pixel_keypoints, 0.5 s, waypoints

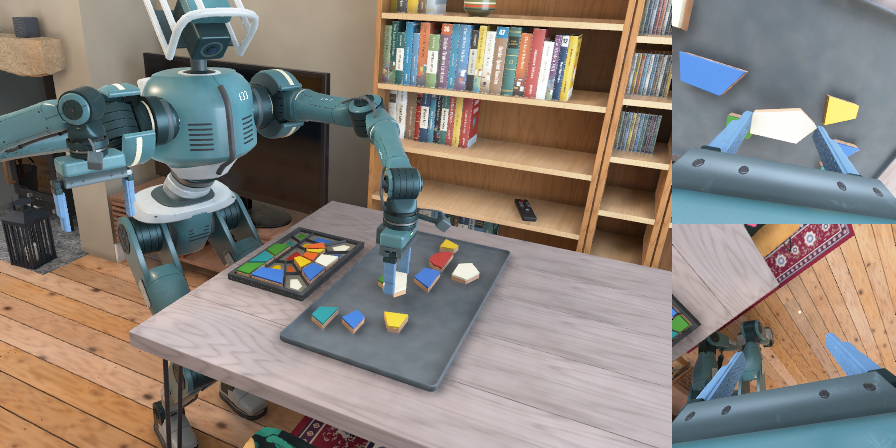R -447 -14 1061, -2 92 39, -74 25 -63, 110. L 127 113 1172, -2 92 39, -40 35 -85, 85. Base. Camera 621, 2 -92 -39

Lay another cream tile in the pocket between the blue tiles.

R255396500 L485485532482577534486547530 B500500500
